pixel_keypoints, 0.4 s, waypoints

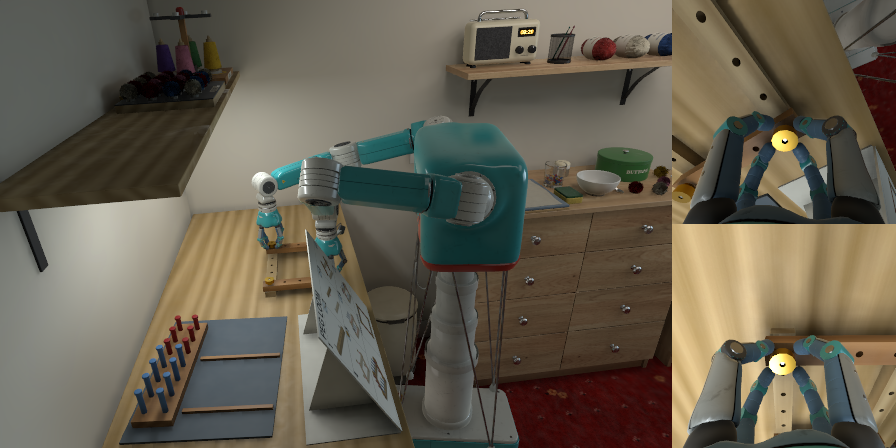R -216 66 1578, 5 90 43, 76 24 -60, 34, tips 0 -24 123, 23 0 123, 0 23 123, -24 0 123. L -20 147 1389, 5 90 44, 96 -17 23, 33, tips 0 23 123, 23 0 123, 0 -23 123, -23 0 123. Base. Camera 792, -5 -90 -44

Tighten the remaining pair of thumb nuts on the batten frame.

R432479500426529487445525513t500500500i500500500m500499500r500500500 L490519500497565513488580486t500500500i500500500m500500500r500500500
